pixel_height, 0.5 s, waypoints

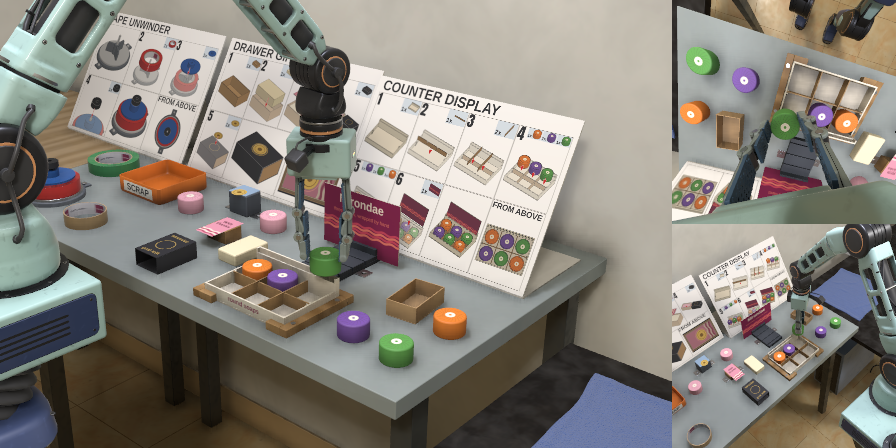R -16 633 1374, 2 100 0, -98 2 18, 48. Base. Camera 739, 0 40 92, 100 0 0

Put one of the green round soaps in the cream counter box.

R307255091500498501490 B500500500
